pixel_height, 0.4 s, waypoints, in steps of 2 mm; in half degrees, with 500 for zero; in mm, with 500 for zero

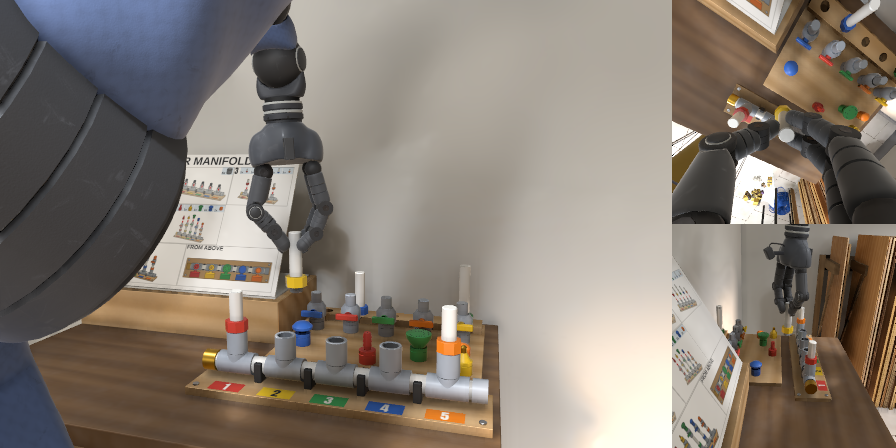R -67 130 792, 6 100 2, 98 -6 19, 5, tips 0 -16 176, 15 11 178, -15 13 177. Camera 1168, 0 14 99, 100 1 0

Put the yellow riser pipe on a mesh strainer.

R280259508499444499495t500517493i500486494m500488495
